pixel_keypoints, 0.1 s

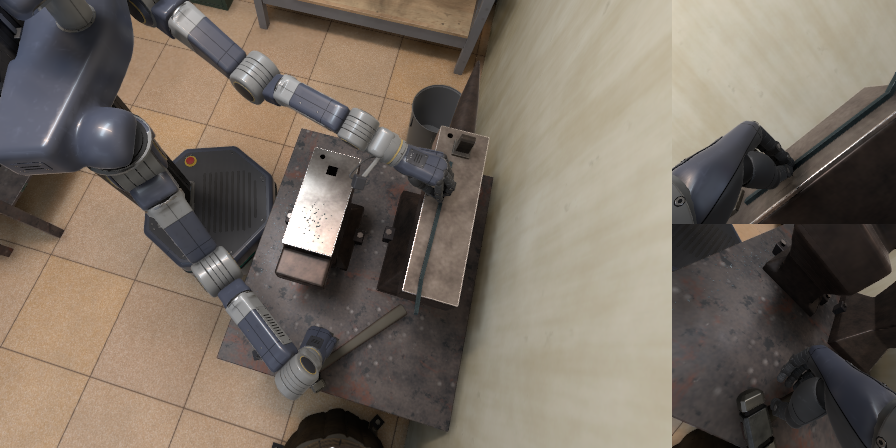R -56 332 1013, 1 57 82, 30 -78 54, 24, tips 15 26 124, 21 66 125, 4 66 125, -12 66 122, -28 68 109. L 229 -63 865, 50 48 72, -76 -15 63, 0, tips 14 -42 124, 21 -50 125, 4 -52 125, -12 -46 121, -28 -49 109. Camera 1646, 0 -32 -95

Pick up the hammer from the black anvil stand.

R475668502479706498483676503t500498500i500503500m500504500r500503500l500504500 L583410502597457502605458502t502492497i499502498m500502499r500501500l500500500
